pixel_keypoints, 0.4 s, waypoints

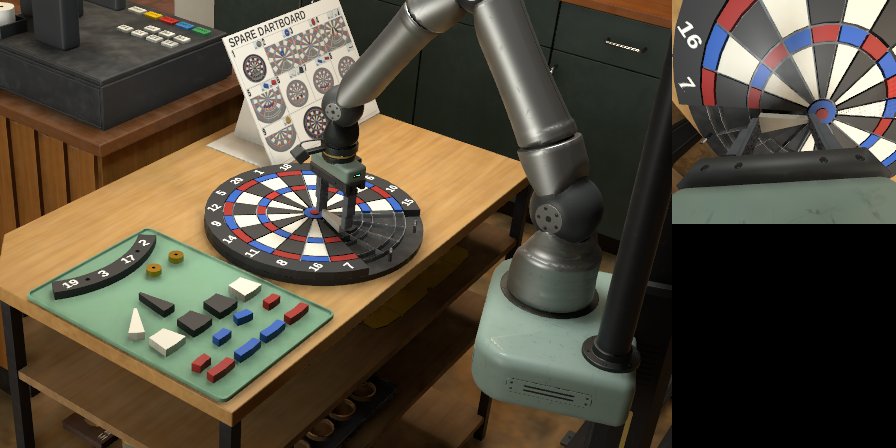R -4 -20 1972, -7 86 50, -61 -44 66, 68. Base. Camera 1029, 7 -86 -50

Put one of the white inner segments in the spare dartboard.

R502403501509499503484474500 B500500500
